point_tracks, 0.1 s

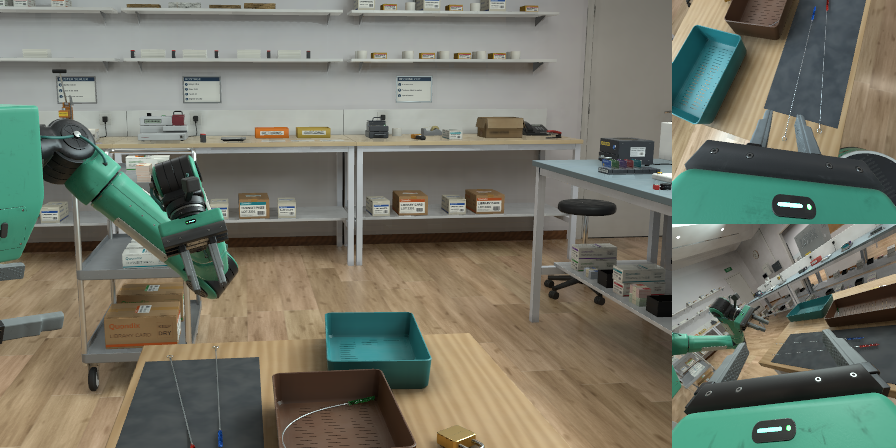R -378 89 965, 71 -6 70, 64 46 -62, 110. L -216 98 1317, 33 87 -37, -94 27 -21, 34. Camera 1265, 0 -98 -18
0: (-72.7, 307.2, 0.881)
1: (11.5, 268.5, 1.005)
2: (53.2, 322.5, 0.925)
10: (189.0, 219.7, 1.361)
11: (192.3, 285.5, 1.311)
12: (223.0, 276.4, 1.322)

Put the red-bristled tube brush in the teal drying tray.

0: (-72.9, 307.1, 0.881)
1: (11.3, 268.4, 1.005)
2: (53.0, 322.4, 0.925)
10: (176.9, 236.0, 1.299)
11: (178.8, 308.5, 1.270)
12: (206.3, 302.1, 1.280)
